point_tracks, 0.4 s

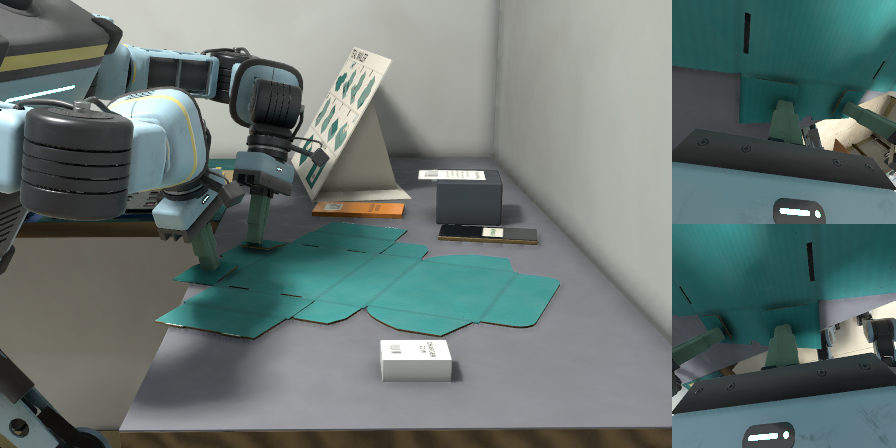R -178 52 1225, 16 81 56, -38 57 -73, 0. L -124 18 1343, -14 99 -9, -38 -14 -91, 0. Base. Camera 383, 0 -97 -26
0: (186.4, 188.2, 1.158)
1: (211.4, 255.5, 1.233)
2: (204.6, 264.1, 1.218)
10: (265.7, 158.5, 1.354)
11: (251.2, 234.1, 1.334)
12: (257.2, 235.7, 1.352)
base: (0.000, 0.000, 0.000)

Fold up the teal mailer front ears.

0: (181.6, 156.6, 1.139)
1: (204.4, 230.5, 1.208)
2: (197.0, 238.1, 1.193)
10: (270.3, 130.1, 1.354)
11: (257.7, 206.3, 1.342)
12: (263.8, 207.5, 1.360)
